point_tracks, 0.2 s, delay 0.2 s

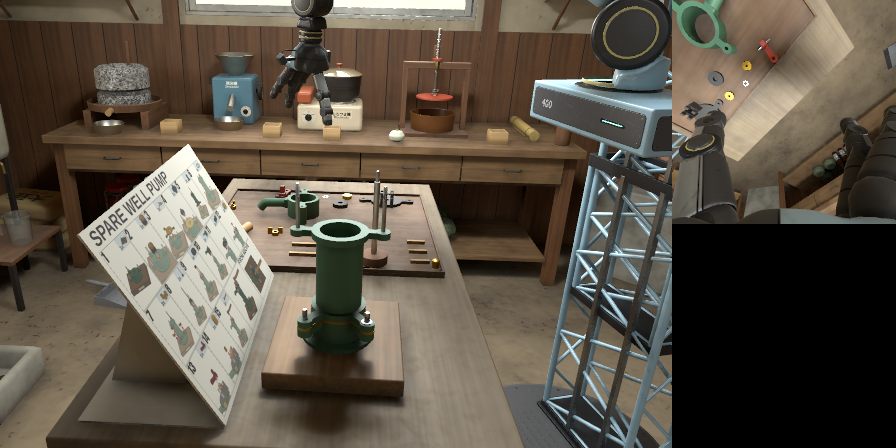R -79 -315 1515, -7 89 44, -61 -39 69, 152, tips 0 -92 176, 30 125 156, 0 90 178, -30 125 157. Base. Camera 1392, 2 -93 -37
0: (308.4, 62.9, 1.462)
1: (325.0, 115.9, 1.455)
2: (288.7, 100.3, 1.574)
3: (0.000, -0.092, 0.176)
4: (0.030, 0.125, 0.156)
5: (0.000, 0.090, 0.178)
6: (-0.030, 0.125, 0.157)
base: (0.000, 0.000, 0.000)

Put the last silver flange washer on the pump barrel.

0: (308.8, 112.9, 1.507)
1: (324.6, 164.6, 1.502)
2: (289.4, 145.3, 1.620)
3: (0.000, -0.093, 0.176)
